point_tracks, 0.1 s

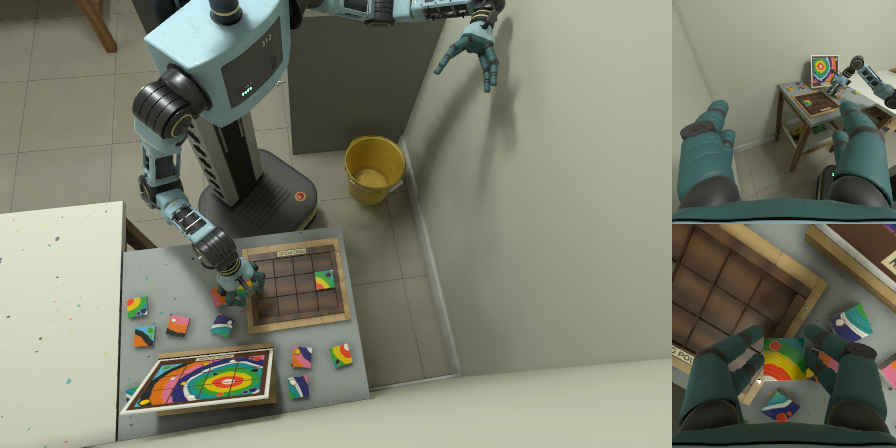R -232 174 1095, 13 56 82, -75 59 -29, 41, tips 19 -28 131, 19 29 131, -19 32 132, -19 -31 131. L 321 -367 1039, -32 94 -14, -94 -33 -3, 112, tips 19 66 131, 19 -66 131, -19 -66 131, -19 66 131. Base. Camera 1939, 6 -37 -93
0: (230.4, 267.8, 0.997)
1: (255.3, 282.4, 1.104)
2: (236.3, 297.4, 1.087)
3: (0.019, -0.028, 0.131)
4: (0.019, 0.029, 0.131)
5: (-0.019, 0.032, 0.132)
6: (-0.019, -0.031, 0.131)
10: (478.3, 31.7, 1.056)
11: (439.9, 65.1, 1.037)
12: (489.7, 83.3, 1.041)
13: (0.019, 0.066, 0.131)
14: (0.019, -0.066, 0.131)
15: (-0.019, -0.066, 0.131)
16: (-0.019, 0.066, 0.131)
base: (0.000, 0.000, 0.000)

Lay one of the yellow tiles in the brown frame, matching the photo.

0: (263.4, 268.8, 1.002)
1: (285.0, 290.7, 1.098)
2: (263.2, 300.7, 1.085)
3: (0.019, -0.029, 0.131)
5: (-0.019, 0.022, 0.130)
6: (-0.019, -0.023, 0.130)
10: (478.2, 31.7, 1.056)
11: (439.9, 64.9, 1.037)
12: (489.7, 83.1, 1.041)
